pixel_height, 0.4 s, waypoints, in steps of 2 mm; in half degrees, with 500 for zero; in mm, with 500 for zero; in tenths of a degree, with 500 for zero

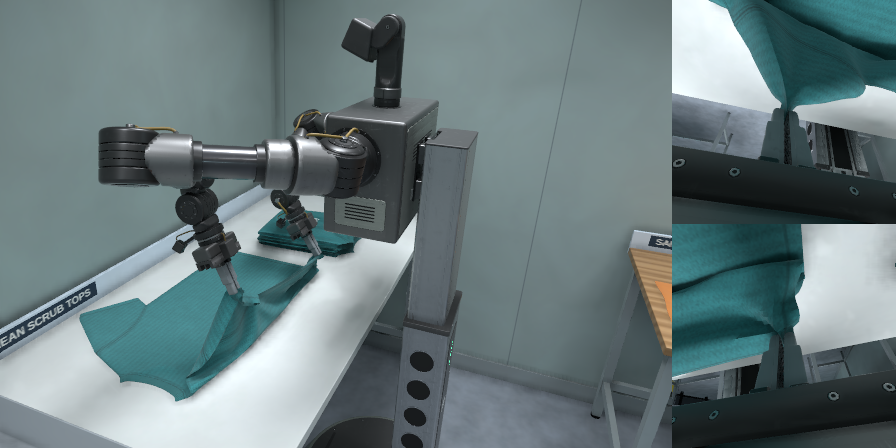R -41 707 1453, 50 84 -20, 37 0 93, 3. L -220 589 1006, 37 92 -15, 37 0 93, 3. Base. Camera 1598, 1 39 92, 100 -3 0

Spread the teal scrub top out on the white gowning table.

R317254440499500497499 L234295494498500496501 B500500500
